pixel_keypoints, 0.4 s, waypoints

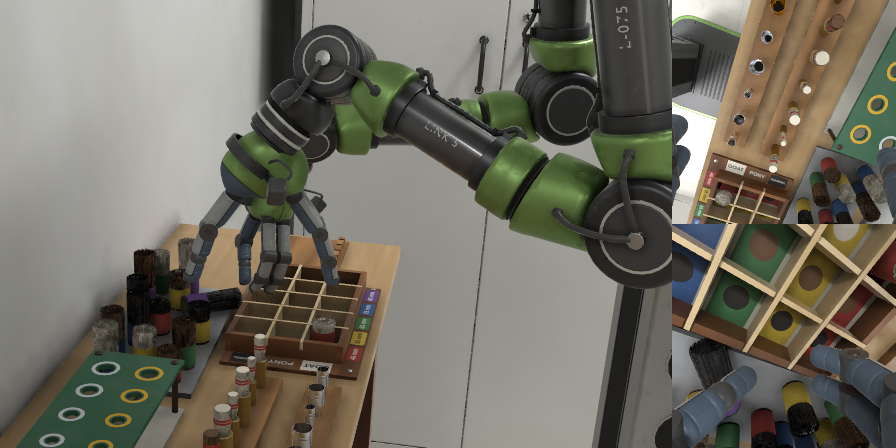R -114 76 1464, -19 98 10, 50 18 -85, 38, tips 0 -28 145, 12 27 146, -12 27 147. L -80 48 1134, -5 93 36, -99 0 -14, 126, tips 0 75 145, 12 -74 147, -12 -74 147. Base. Camera 675, 5 -93 -36

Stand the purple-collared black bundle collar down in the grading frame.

R406448536374562527389571524t500500500i500501500m500501500 L429407500359566500492564500
